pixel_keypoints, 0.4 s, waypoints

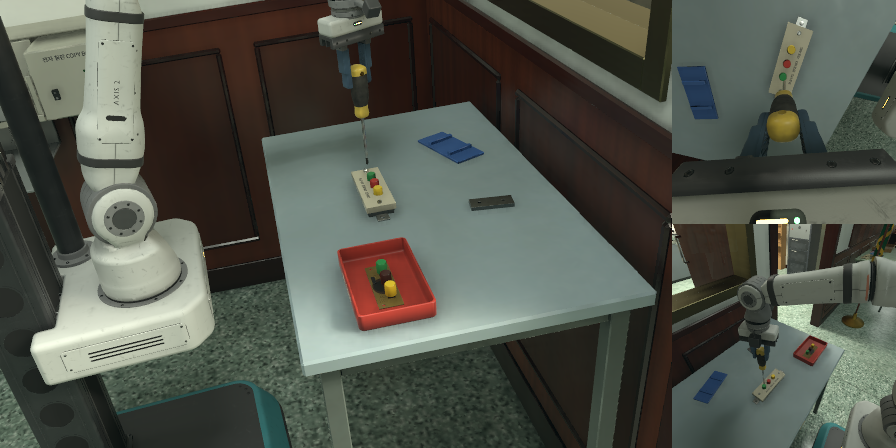R 39 -273 1259, 13 85 51, -84 37 -40, 31. Base. Camera 1414, -12 -85 -51

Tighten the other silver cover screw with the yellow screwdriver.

R508181517517271522514281510
